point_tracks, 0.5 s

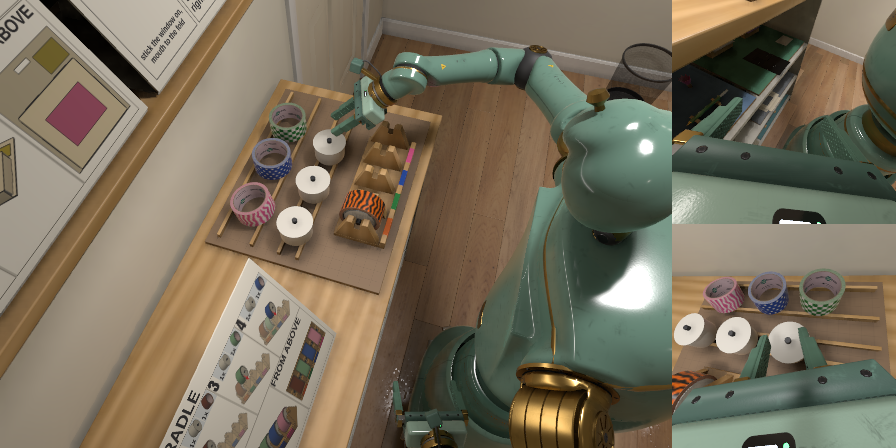R 3 -236 1105, -73 36 58, -2 -86 52, 40. L 185 343 987, -3 -52 85, 100 0 3, 110. Camera 1823, -1 -51 -86
0: (376.2, 95.2, 1.035)
1: (336.4, 131.6, 1.089)
2: (335.9, 112.5, 1.120)
10: (435.9, 439.6, 0.885)
11: (454.6, 387.0, 0.989)
12: (392.8, 387.7, 0.985)

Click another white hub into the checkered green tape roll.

0: (367.4, 110.2, 1.074)
1: (329.1, 143.5, 1.129)
2: (328.9, 126.5, 1.157)
